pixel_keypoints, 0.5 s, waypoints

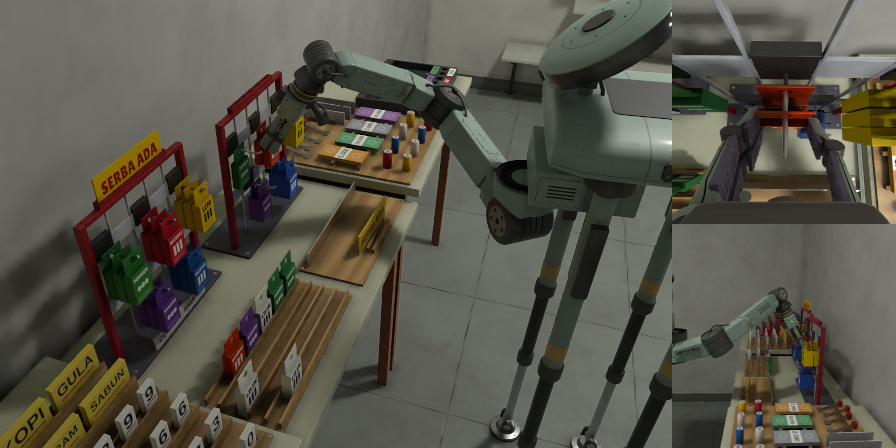R -147 -209 1497, -47 60 65, 34 -55 76, 51. Base. Camera 1729, 0 -81 -59

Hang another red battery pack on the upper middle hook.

R460319500432384496446360504 B500500500
